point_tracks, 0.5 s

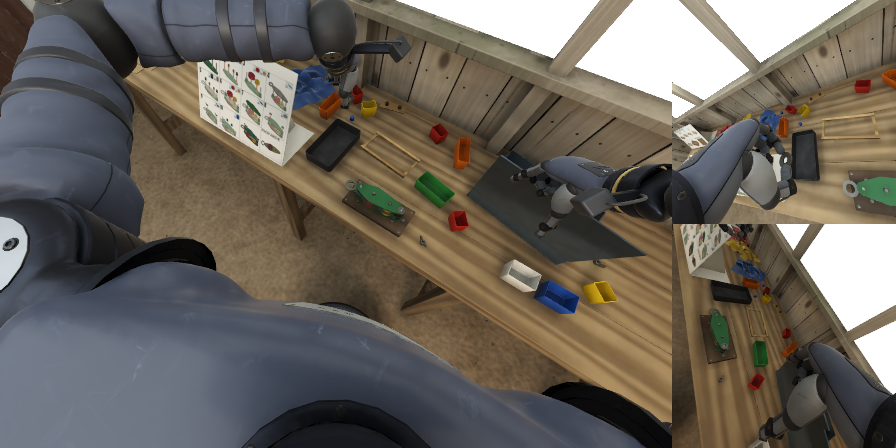R 356 -39 463, 0 41 91, -9 -91 41, 71, tips 15 -12 123, 16 104 124, 6 44 75, -10 40 66, -21 39 60. L 26 -286 572, 0 41 91, -16 90 -40, 9, tips 17 -30 107, 18 -63 109, 6 -45 65, -10 -42 57, -22 -41 52. Base. Head 20 66. Camera 1588, 0 -41 -91
0: (586.0, 160.3, 0.354)
1: (537.4, 224.1, 0.444)
2: (517.3, 181.4, 0.482)
3: (0.015, -0.012, 0.123)
4: (0.016, 0.104, 0.124)
5: (0.006, 0.044, 0.075)
6: (-0.010, 0.040, 0.066)
7: (-0.021, 0.039, 0.060)
10: (348.9, 42.3, 0.463)
11: (345.5, 102.8, 0.567)
12: (347.3, 94.0, 0.578)
13: (0.017, -0.030, 0.107)
14: (0.018, -0.063, 0.109)
15: (0.006, -0.045, 0.065)
16: (-0.010, -0.042, 0.057)
17: (-0.022, -0.041, 0.052)
base: (0.000, 0.000, 0.000)
head: (0.341, 1.150)

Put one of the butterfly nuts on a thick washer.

0: (558.2, 179.6, 0.398)
1: (519.1, 234.0, 0.489)
2: (502.1, 194.3, 0.526)
4: (0.016, 0.106, 0.124)
5: (0.006, 0.044, 0.074)
10: (347.8, 67.9, 0.507)
11: (345.1, 118.3, 0.613)
12: (346.3, 112.4, 0.621)
13: (0.017, -0.032, 0.105)
14: (0.019, -0.057, 0.106)
16: (-0.011, -0.042, 0.058)
17: (-0.021, -0.041, 0.052)
